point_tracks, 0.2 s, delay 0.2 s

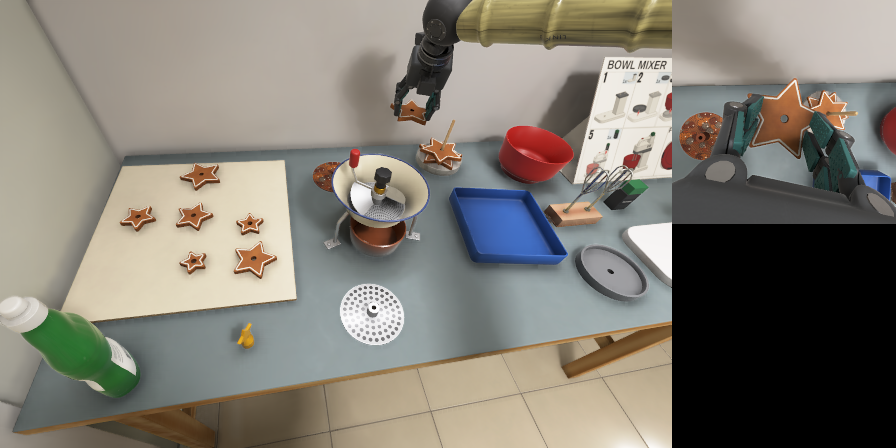R 188 -285 748, -2 30 95, 99 16 -3, 63. Base. Camera 555, 8 -65 -76
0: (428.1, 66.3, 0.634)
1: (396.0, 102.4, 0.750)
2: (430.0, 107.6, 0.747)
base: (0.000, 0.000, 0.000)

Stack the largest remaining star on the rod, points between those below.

0: (467.5, 60.3, 0.643)
1: (432.9, 96.4, 0.763)
2: (466.5, 103.6, 0.752)
